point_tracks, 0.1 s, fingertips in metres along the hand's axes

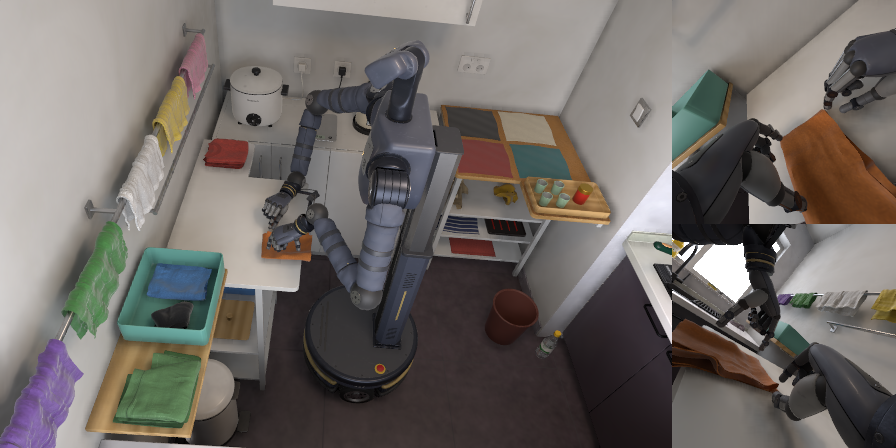R -238 6 1808, -38 93 1, -22 -8 -97, 7, tips 15 31 124, 15 63 125, 6 43 74, -10 40 66, -21 39 60. L -186 83 1712, -11 68 73, 99 6 9, 62, tips 15 6 124, 15 -99 125, 7 -44 74, -10 -40 66, -21 -39 60. Base. Camera 1370, 9 -68 -73
0: (283.3, 194.9, 1.807)
1: (272.4, 225.0, 1.821)
2: (270.0, 224.5, 1.795)
3 thumb: (0.015, 0.031, 0.124)
4 index: (0.015, 0.063, 0.125)
5 middle: (0.006, 0.043, 0.074)
6 ring: (-0.010, 0.040, 0.066)
7 little: (-0.021, 0.039, 0.060)
10: (283.4, 223.5, 1.624)
11: (294.0, 247.1, 1.716)
12: (270.6, 245.8, 1.708)
13 thumb: (0.015, 0.006, 0.124)
14 index: (0.015, -0.099, 0.125)
15 middle: (0.007, -0.044, 0.074)
16 ring: (-0.010, -0.040, 0.066)
17 little: (-0.021, -0.039, 0.060)
base: (0.000, 0.000, 0.000)

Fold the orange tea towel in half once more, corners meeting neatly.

0: (283.3, 195.0, 1.807)
1: (272.5, 225.0, 1.821)
2: (270.0, 224.5, 1.795)
6 ring: (-0.010, 0.040, 0.065)
10: (283.3, 224.6, 1.629)
11: (293.8, 248.2, 1.720)
12: (270.7, 247.0, 1.713)
15 middle: (0.006, -0.044, 0.073)
16 ring: (-0.010, -0.040, 0.065)
